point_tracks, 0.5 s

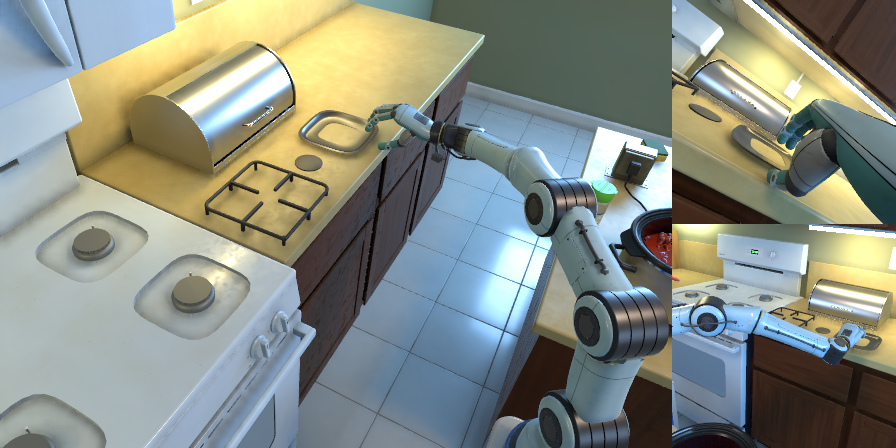R 115 -253 1519, -72 24 65, -54 -79 -31, 44, tips 18 21 148, 25 82 149, 5 83 149, -15 83 144, -33 86 130. Camera 838, 6 -75 -66
0: (409.7, 118.3, 1.441)
1: (381.2, 143.1, 1.529)
2: (369.6, 124.3, 1.509)
3: (0.018, 0.021, 0.148)
4: (0.025, 0.082, 0.149)
5: (0.005, 0.083, 0.149)
6: (-0.015, 0.083, 0.144)
7: (-0.033, 0.086, 0.130)

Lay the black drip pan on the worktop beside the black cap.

0: (429.6, 103.6, 1.390)
1: (398.6, 130.7, 1.480)
2: (385.5, 106.5, 1.454)
3: (0.017, 0.018, 0.148)
4: (0.025, 0.092, 0.149)
5: (0.005, 0.092, 0.149)
6: (-0.015, 0.092, 0.144)
7: (-0.033, 0.094, 0.130)
